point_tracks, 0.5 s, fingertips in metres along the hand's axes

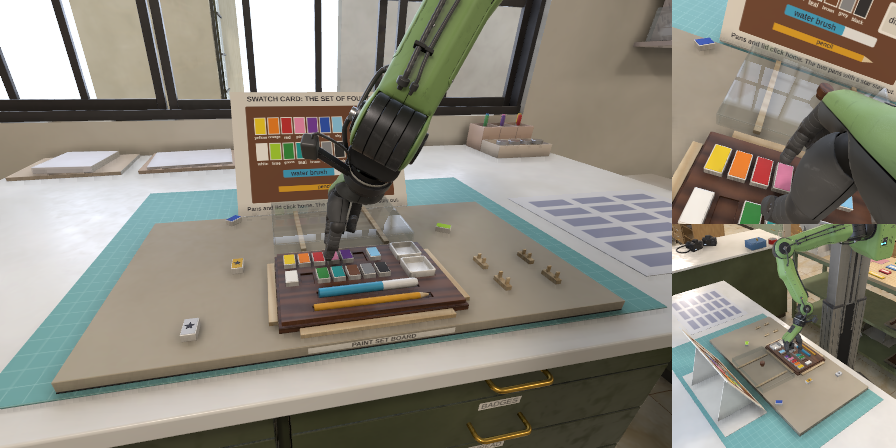R -10 33 529, -25 90 35, -4 -37 93, 21, tips 16 22 124, 15 73 126, 6 43 74, -10 41 66. Camera 337, 1 -90 -44
0: (348.5, 171.6, 0.487)
1: (328.8, 249.1, 0.510)
2: (328.1, 238.0, 0.548)
3 thumb: (0.016, 0.022, 0.124)
4 index: (0.015, 0.073, 0.126)
5 middle: (0.006, 0.043, 0.074)
6 ring: (-0.010, 0.041, 0.066)

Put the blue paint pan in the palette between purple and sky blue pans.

0: (312.4, 162.0, 0.502)
1: (292.6, 231.2, 0.550)
2: (297.9, 217.0, 0.586)
3 thumb: (0.016, 0.019, 0.124)
4 index: (0.015, 0.074, 0.126)
6 ring: (-0.010, 0.041, 0.065)
